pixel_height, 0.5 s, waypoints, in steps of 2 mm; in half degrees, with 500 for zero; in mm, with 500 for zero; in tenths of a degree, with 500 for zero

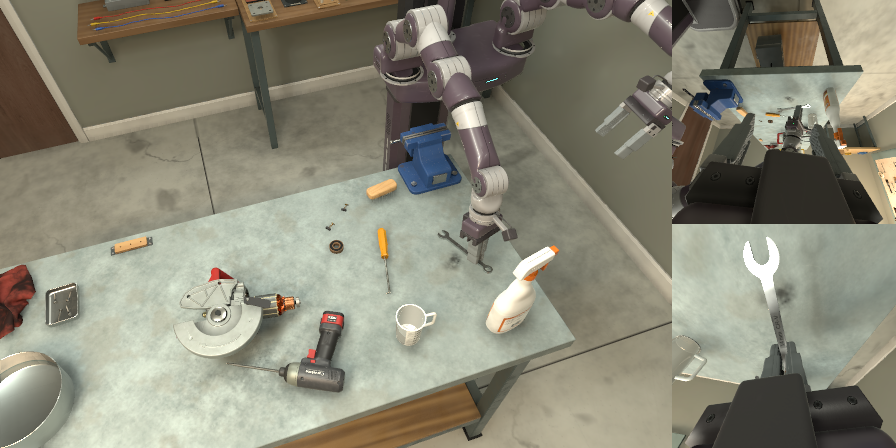R 318 1029 704, 0 97 -23, 78 14 61, 10. L 621 797 864, -56 81 -16, 12 -11 -99, 80. Base. Camera 2007, -3 78 62, 100 3 0

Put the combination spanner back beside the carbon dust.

R483260465514507490490 L612140605500500500500 B500500500
